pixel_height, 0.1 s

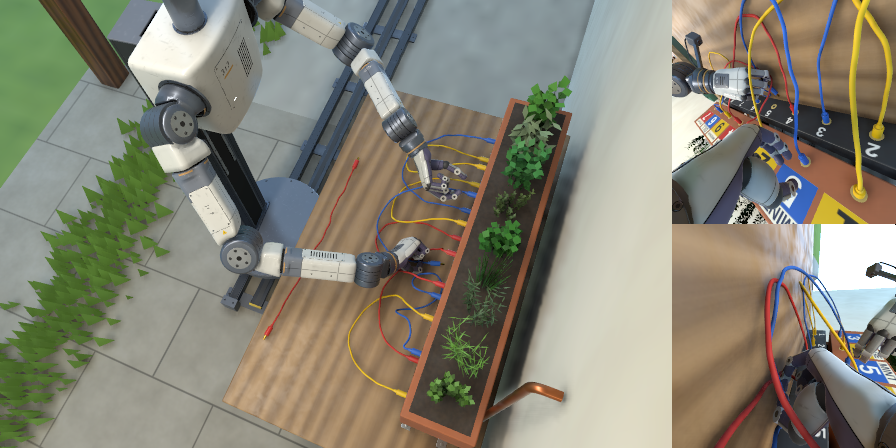R 103 1414 538, 71 68 -17, 24 -1 97, 0, tips 18 35 106, 22 48 108, 7 45 63, -10 41 57, -22 41 51. L 196 1253 692, 95 16 -28, 32 -55 77, 27, tips 15 -26 124, 24 -68 125, 6 -68 125, -10 -40 66, -21 -39 59. Base. Camera 1422, -9 90 42, 99 10 0

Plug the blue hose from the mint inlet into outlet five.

R423261004500500501501t500496500i497510500m500500507r500499506l501498504 L458183168500500500501t500500500i500500500m500500500r500500500l500500499 B500500500
